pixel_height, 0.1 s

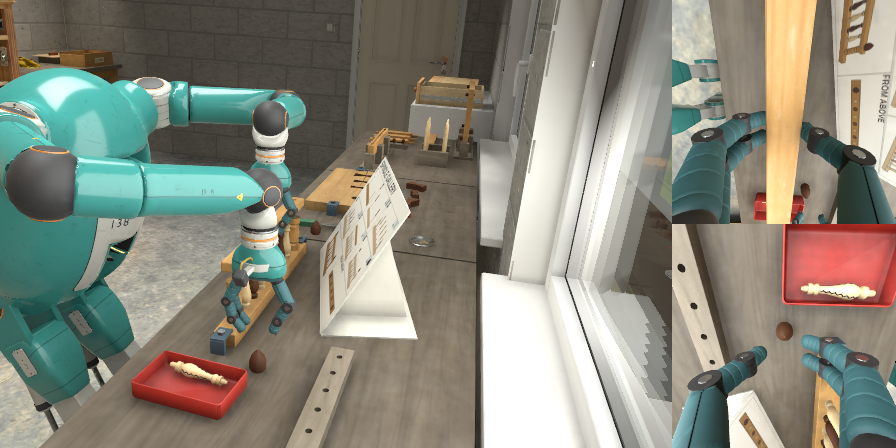R -104 500 853, 0 100 0, -97 0 23, 37, tips 0 -28 145, 12 27 146, -12 27 146. L -119 441 1156, 1 100 0, 97 -1 -23, 30, tips 0 23 145, 12 -24 146, -12 -24 146. Base. Camera 594, 2 35 94, 100 -6 0

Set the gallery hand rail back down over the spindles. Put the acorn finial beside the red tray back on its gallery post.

R258322093500500500501t500500500i500500500m500500500 L268229147500500500485t500474489i500522492m500523491 B500500500
